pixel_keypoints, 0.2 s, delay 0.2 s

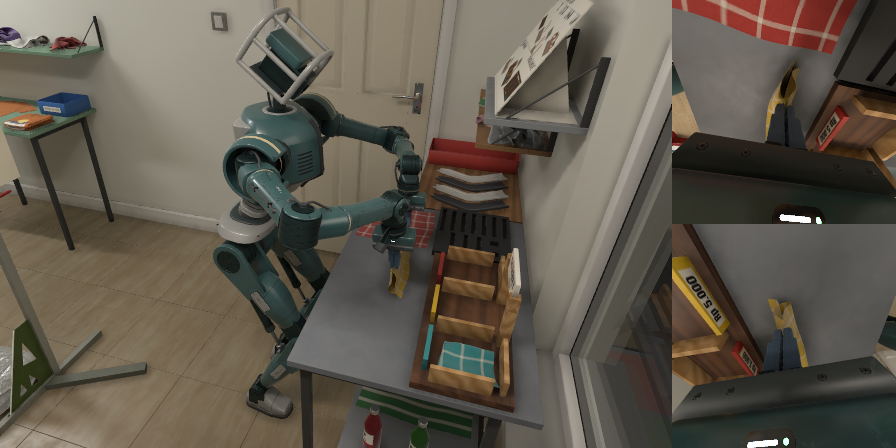R 167 112 1284, 10 77 62, -95 -10 28, 2. L 221 15 1445, -1 93 37, 95 12 -27, 2. Base. Camera 1629, 2 -85 -52

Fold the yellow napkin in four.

R543512514549560511545560510 L558456512560509511556509509 B500500500
